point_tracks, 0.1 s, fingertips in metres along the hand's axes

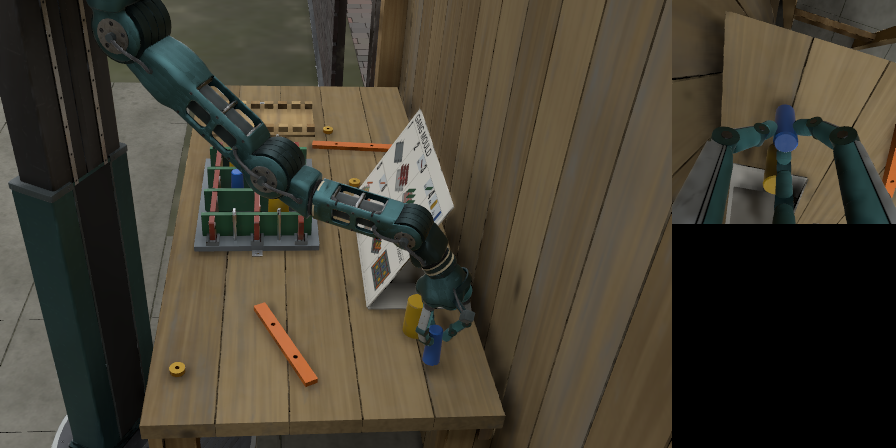R 189 205 1389, -4 82 58, -98 -15 14, 23, tips 0 -18 152, 18 11 152, -17 10 152. Base. Camera 1054, 5 -81 -58
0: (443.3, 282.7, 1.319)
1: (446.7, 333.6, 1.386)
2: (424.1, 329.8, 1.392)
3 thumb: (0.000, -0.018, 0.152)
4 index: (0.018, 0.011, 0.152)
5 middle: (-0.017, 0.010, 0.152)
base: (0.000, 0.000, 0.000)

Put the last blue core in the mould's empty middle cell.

0: (439.1, 259.8, 1.311)
1: (438.6, 311.1, 1.380)
2: (424.0, 309.4, 1.382)
3 thumb: (0.000, 0.002, 0.141)
4 index: (-0.007, -0.003, 0.136)
5 middle: (0.008, -0.004, 0.135)
